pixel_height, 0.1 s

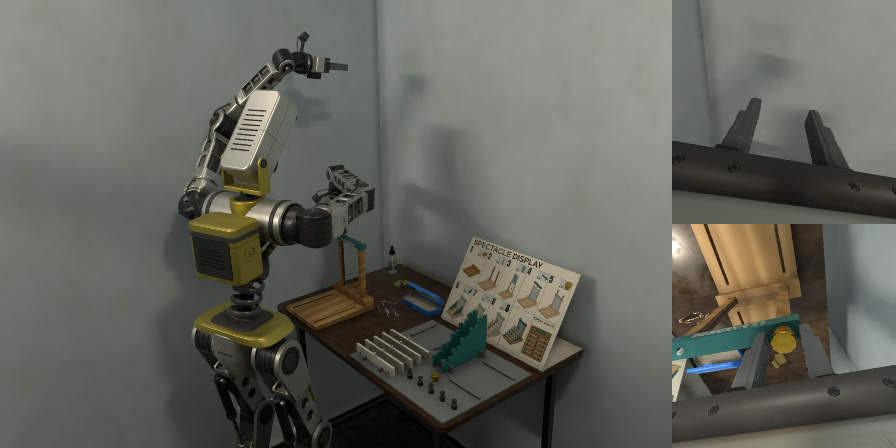R -27 746 2049, 0 100 0, -58 0 81, 33. L 1 170 2029, 82 17 55, 55 0 -83, 48. Base. Camera 1018, -2 33 94, 100 6 0

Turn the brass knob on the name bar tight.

R339228271500446500500 L338066848 B500500500
